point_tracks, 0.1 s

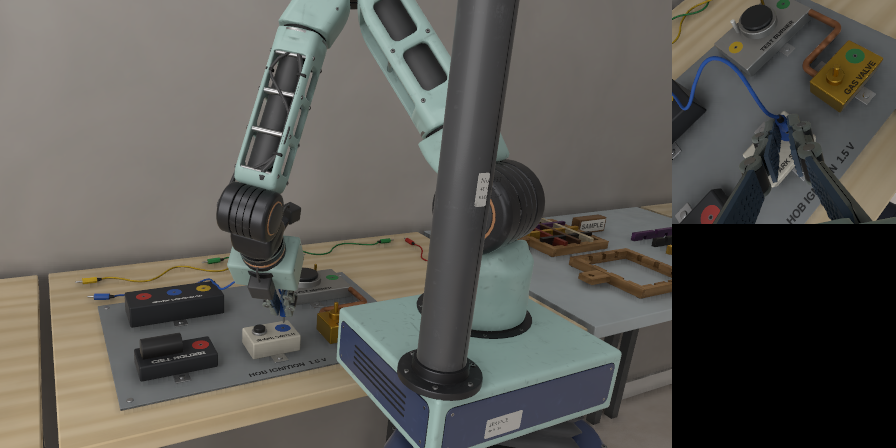R -91 135 973, 6 54 84, 99 10 -13, 11. Base. Camera 524, 6 -95 -31
0: (269.5, 270.2, 0.872)
1: (271.6, 302.8, 0.975)
2: (289.7, 304.9, 0.971)
base: (0.000, 0.000, 0.000)

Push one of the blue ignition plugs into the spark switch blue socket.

0: (269.1, 275.3, 0.875)
1: (272.7, 307.4, 0.977)
2: (287.8, 309.2, 0.974)
